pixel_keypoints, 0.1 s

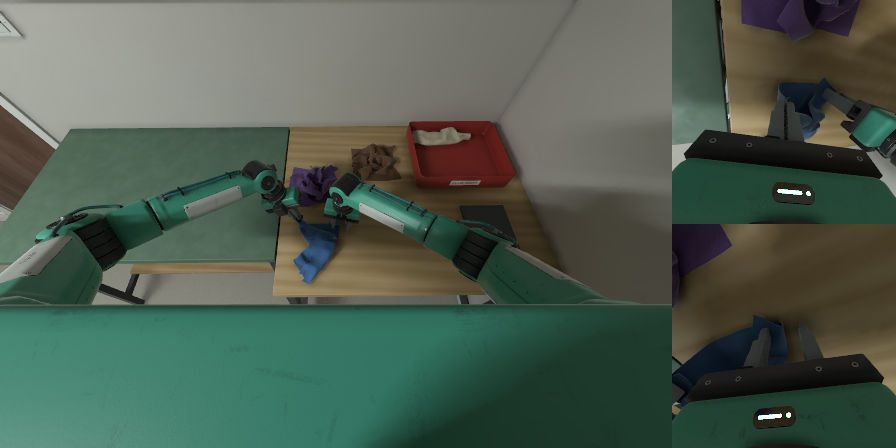R 17 6 912, -5 49 87, 98 20 -6, 40. L -129 -27 863, 34 46 82, 94 -18 -29, 3. Base. Head 0 60. Camera 815, 0 -50 -87

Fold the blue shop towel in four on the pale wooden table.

R507473501 L441456500464485498456487502 B500500500 E500500
